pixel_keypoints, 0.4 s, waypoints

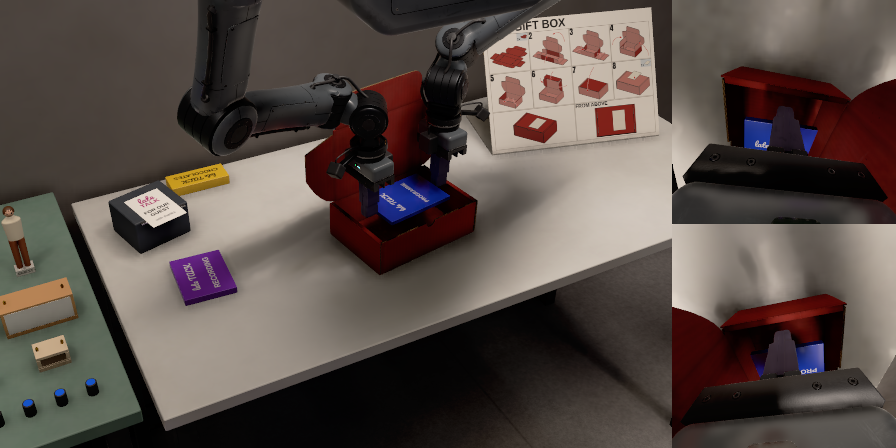R 208 -92 1737, 0 82 57, 57 47 -67, 0. L 65 -30 1656, 4 80 60, -57 -47 67, 0. Base. Camera 1045, -1 -81 -59

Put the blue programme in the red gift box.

R600400524592470523598478523 L531442528529511528535518528 B500501500
